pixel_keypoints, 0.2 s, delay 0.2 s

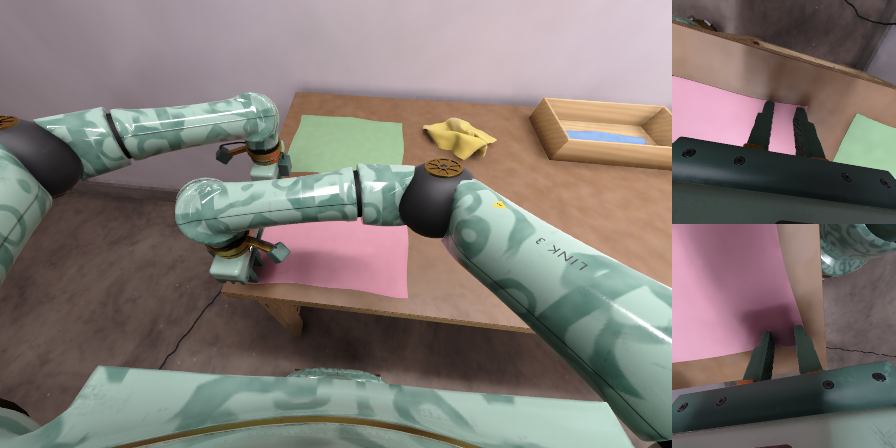R -166 94 496, 0 54 84, -9 84 -54, 25. L -145 -78 606, -1 54 84, 8 -84 54, 24. Base. Camera 482, 0 -54 -84

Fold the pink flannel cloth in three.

R400523513421555503418578514 L430400504442446499440463508 B500500500
